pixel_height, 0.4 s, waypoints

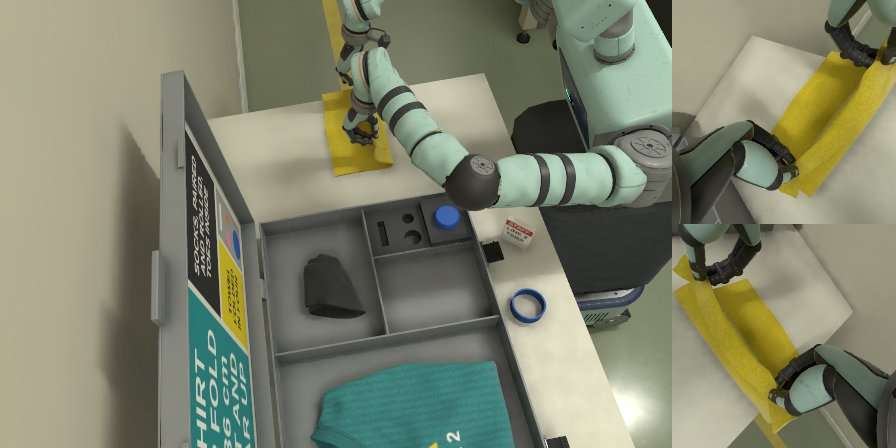R -8 944 930, 44 89 13, -85 46 -25, 3, tips 15 33 103, 18 48 104, 3 49 104. L 6 942 762, 46 89 1, 89 -46 1, 1, tips 13 -33 103, 17 -47 105, 3 -46 104. Base. Camera 1024, -6 86 50, 100 7 0

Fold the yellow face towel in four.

R356082070503500491497t500513494i499491497m500496498 L362139071500500491499t502485494i500511495m500504498 B500500500
